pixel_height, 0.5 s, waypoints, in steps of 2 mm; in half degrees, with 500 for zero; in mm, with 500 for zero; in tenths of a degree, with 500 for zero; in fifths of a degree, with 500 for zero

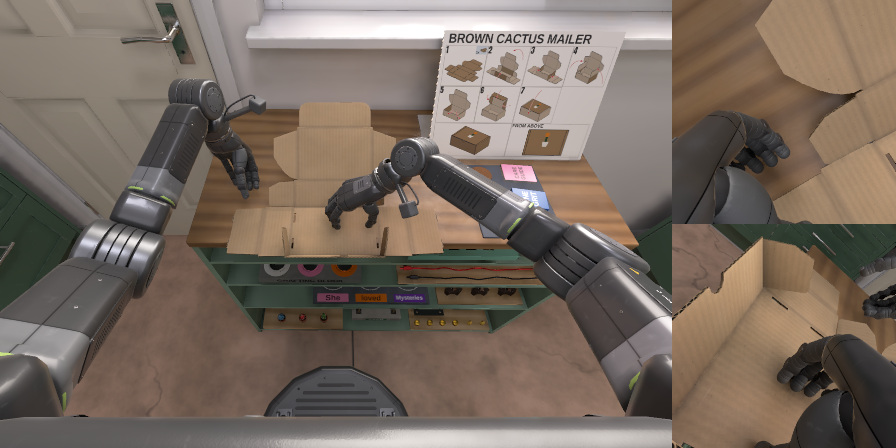R 40 594 399, 0 100 0, -100 0 1, 56, tips 16 11 124, 22 83 125, 4 83 125, -12 85 122, -27 84 111. L -201 551 468, 17 80 -57, 0 -58 -81, 60, tips 15 -9 125, 21 -84 125, 4 -84 125, -13 -85 122, -28 -87 109. Base. Head 0 55. Camera 1401, 0 83 56, 100 0 0

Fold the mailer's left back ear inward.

R353226397500500500502t500499500i500501500m500501500r500500500l499503499 L266192416502499500499t500500500i500501501m500501500r500500500l500500500 B500500500
